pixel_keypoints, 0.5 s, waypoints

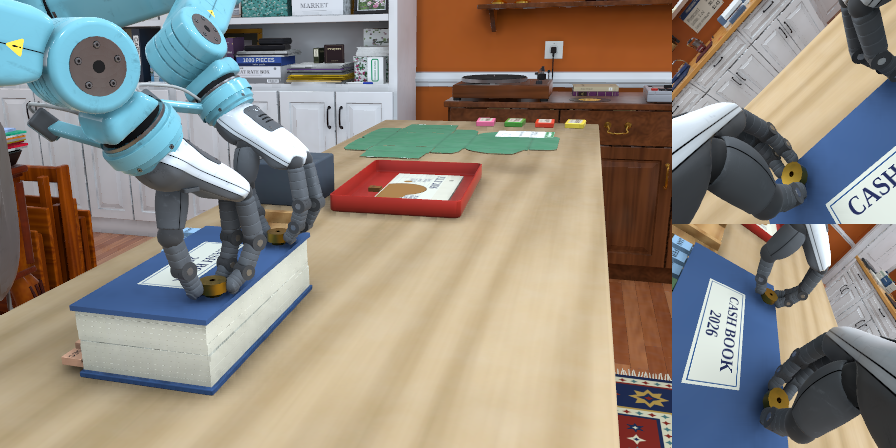R -113 50 646, 2 96 27, 75 -19 63, 17, tips 16 31 124, 24 63 126, 6 63 126. L -66 5 794, 3 96 27, -95 -7 32, 17, tips 15 -32 123, 24 -66 125, 6 -62 124. Base. Camera 309, -2 -96 -27

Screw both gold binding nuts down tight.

R363384499360581518385581483t501513496i498492498m500491497 L435344499435502503445509495t501489497i499507498m500503499 B500500500
